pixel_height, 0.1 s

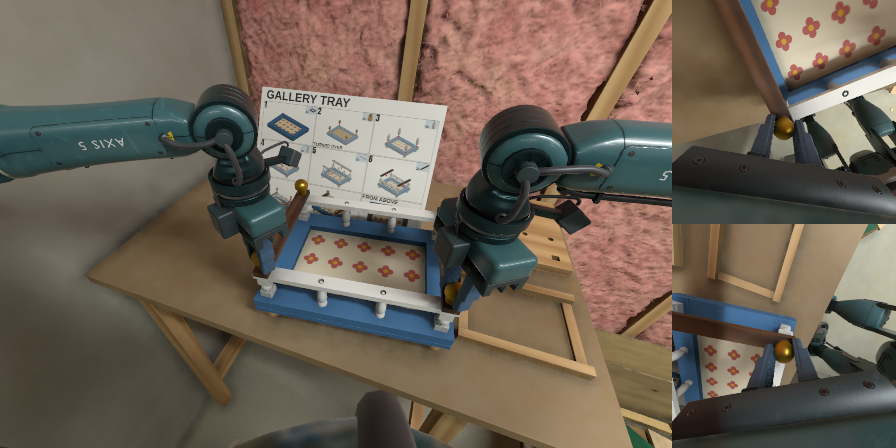R 160 330 238, 0 100 1, 22 1 -98, 25. L -112 331 300, 0 100 0, 65 0 -76, 25. Base. Head 7 41. Camera 481, 0 66 75, 100 0 0

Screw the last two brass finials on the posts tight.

R455291151500557501494 L260258149500557500494 B500500500 E501500
